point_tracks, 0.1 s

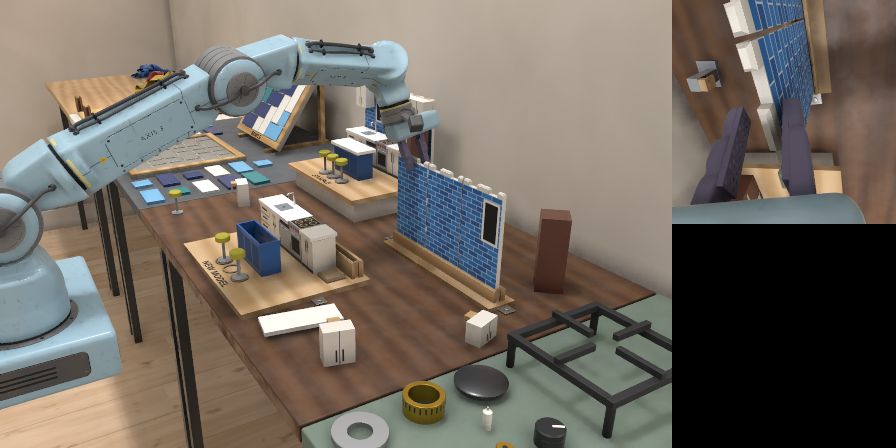R 150 -119 1263, 30 93 23, -86 36 -36, 26. Base. Camera 568, -2 -92 -38
0: (394.1, 104.0, 1.236)
1: (420.1, 158.9, 1.272)
2: (401.2, 166.5, 1.255)
base: (0.000, 0.000, 0.000)

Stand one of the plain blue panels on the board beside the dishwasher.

0: (394.0, 104.0, 1.236)
1: (415.9, 160.6, 1.268)
2: (405.3, 164.8, 1.259)
